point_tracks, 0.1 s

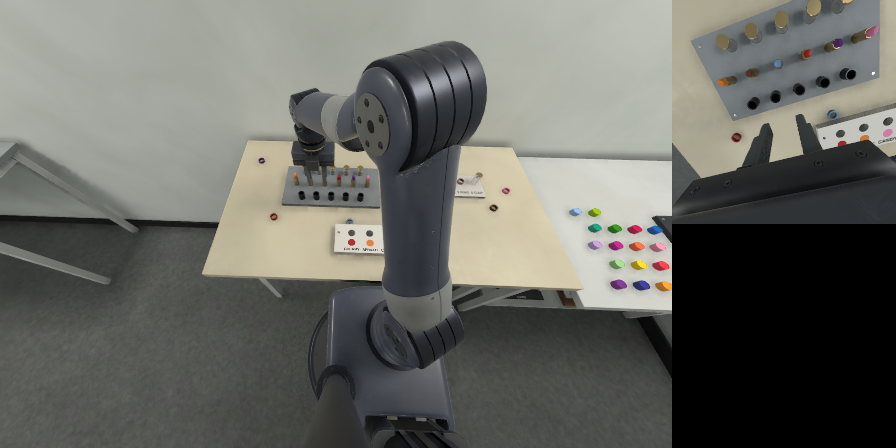R -59 -141 686, 1 50 87, 100 3 -3, 36. Base. Camera 664, 0 -50 -87
0: (312.0, 145.7, 0.582)
1: (306.8, 176.8, 0.687)
2: (325.0, 177.3, 0.685)
base: (0.000, 0.000, 0.000)

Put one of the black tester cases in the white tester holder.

0: (296.2, 144.6, 0.600)
1: (293.3, 174.9, 0.705)
2: (310.9, 175.5, 0.704)
